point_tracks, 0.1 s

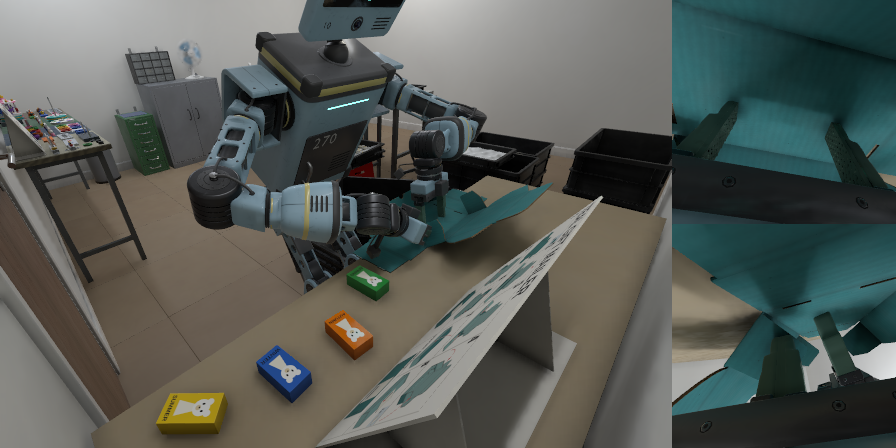R 219 20 813, 70 18 69, -60 -37 70, 0. L 267 -13 916, 17 91 38, 71 -38 59, 88. Base. Camera 478, -5 -86 -50
0: (396.3, 222.1, 0.730)
1: (427.1, 232.7, 0.806)
2: (420.7, 229.5, 0.820)
10: (428.3, 176.7, 0.871)
11: (441.3, 211.2, 0.948)
12: (420.3, 225.8, 0.885)
base: (0.000, 0.000, 0.000)

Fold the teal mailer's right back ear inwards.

0: (383.7, 225.0, 0.707)
1: (413.6, 234.4, 0.790)
2: (406.7, 231.4, 0.803)
10: (428.2, 179.4, 0.875)
11: (440.6, 213.8, 0.953)
12: (419.7, 228.1, 0.889)
